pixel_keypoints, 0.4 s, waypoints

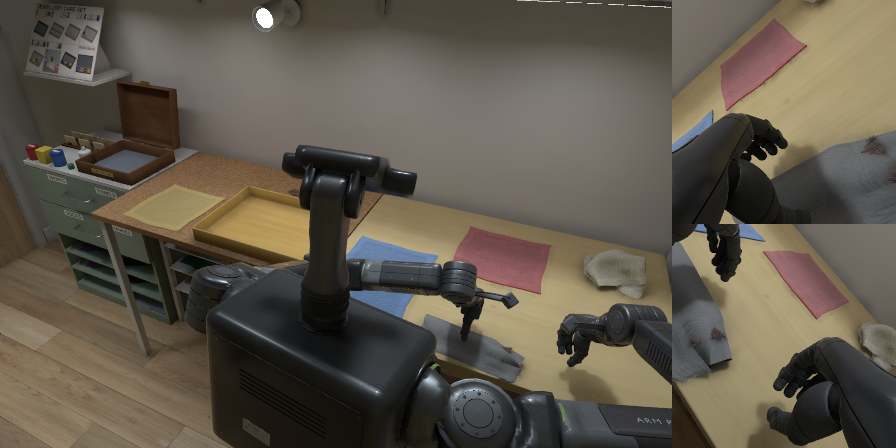R 501 283 999, -5 84 53, 1 -53 85, 18, tips 15 30 124, 21 63 125, 4 63 126, -13 64 122, -27 66 109. L 320 241 1107, 4 86 50, -49 45 -75, 71, tips 15 -4 124, 21 -90 125, 4 -90 125, -13 -91 122, -28 -91 108. Base. Camera 1602, -1 -84 -54

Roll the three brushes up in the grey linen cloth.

R748632500t500500500i500500500m500500500r500499500l499500500 L640591521629666514638644504t500482500i500510500m500506500r500505500l500503501 B500500500
